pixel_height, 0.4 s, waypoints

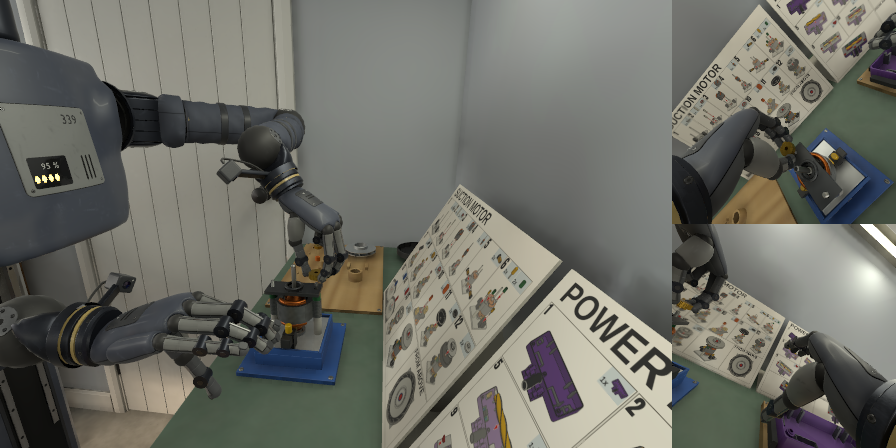R -110 246 313, 77 64 2, 64 -76 -11, 96, tips 15 -12 123, 21 106 124, 4 106 125, -13 107 122, -28 104 102. L -36 225 506, 0 100 0, -91 0 41, 17, tips 15 -31 124, 24 -63 125, 6 -63 125, -10 -43 56, -22 -42 51. Base. Camera 372, 0 28 96, 100 1 0

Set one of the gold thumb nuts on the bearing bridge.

R238359126t500500500i500500500m500500500r500500500l500500500 L314273141500500500485t501486496i499508498m501507498r500500500l501500500 B500500500
